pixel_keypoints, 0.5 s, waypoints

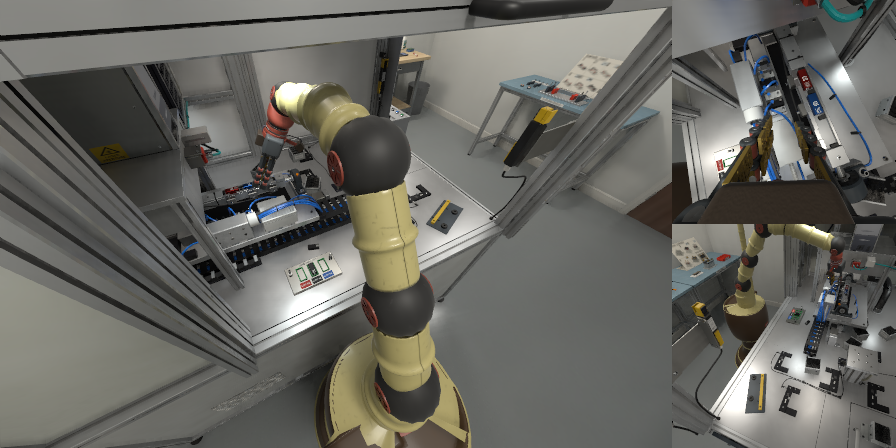R -258 -154 765, -46 64 61, -17 -74 65, 36. Base. Camera 795, 0 -66 -75

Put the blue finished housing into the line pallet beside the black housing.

R420374582415426567411414560 B500500500
